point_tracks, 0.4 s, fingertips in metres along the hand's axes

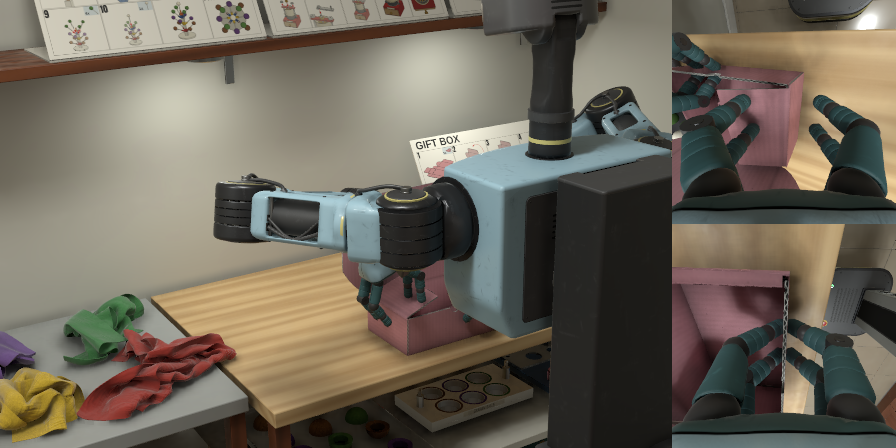R 262 170 1880, 1 93 37, 53 31 -79, 0, tips 18 -4 130, 19 8 130, -19 7 130, -19 -5 130. L 115 152 1824, 33 83 46, -80 50 -33, 64, tips 18 38 131, 19 -42 131, -19 -37 131, -19 38 131. Base. Camera 827, -3 -95 -32
0: (474.0, 253.9, 1.836)
1: (467.8, 309.2, 1.888)
2: (474.4, 313.1, 1.872)
3 thumb: (0.018, -0.004, 0.130)
4 index: (0.019, 0.008, 0.130)
5 middle: (-0.019, 0.007, 0.130)
6 ring: (-0.019, -0.005, 0.130)
10: (376.5, 252.2, 1.769)
11: (378.7, 316.3, 1.810)
12: (413.8, 292.5, 1.837)
13 thumb: (0.018, 0.038, 0.131)
14 index: (0.019, -0.042, 0.131)
15 middle: (-0.019, -0.037, 0.131)
16 ring: (-0.019, 0.038, 0.131)
base: (0.000, 0.000, 0.000)

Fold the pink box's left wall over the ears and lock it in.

0: (473.7, 256.1, 1.838)
1: (467.5, 311.3, 1.889)
2: (474.1, 315.3, 1.874)
3 thumb: (0.018, 0.020, 0.114)
4 index: (0.019, -0.028, 0.103)
5 middle: (-0.019, -0.029, 0.102)
6 ring: (-0.019, 0.028, 0.106)
10: (390.0, 264.9, 1.791)
11: (382.1, 329.5, 1.822)
12: (417.1, 313.0, 1.855)
13 thumb: (0.018, 0.038, 0.132)
14 index: (0.019, -0.039, 0.131)
15 middle: (-0.019, -0.039, 0.131)
